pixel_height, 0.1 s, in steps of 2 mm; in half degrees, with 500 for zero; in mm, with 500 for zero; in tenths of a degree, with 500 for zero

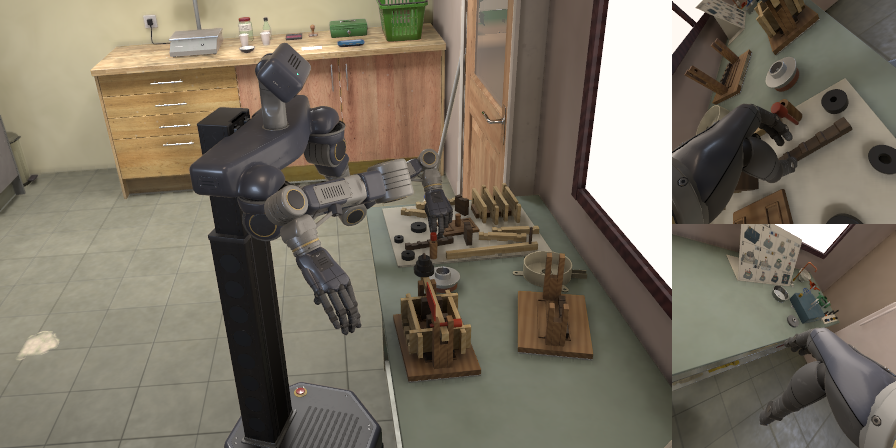R -53 789 1089, 0 100 0, 64 0 -77, 96, tips 15 -12 123, 21 106 124, 4 106 125, -13 107 122, -28 104 102. L 250 1070 1881, 0 100 0, -19 0 98, 24, tips 15 -27 124, 24 -66 126, 6 -66 125, -10 -41 66, -21 -39 59. Base. Camera 1908, -3 48 88, 100 7 0

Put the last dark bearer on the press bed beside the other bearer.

R335310559 L433232419501499500501t500501500i500498500m500498500r500500500l500500500 B500500500
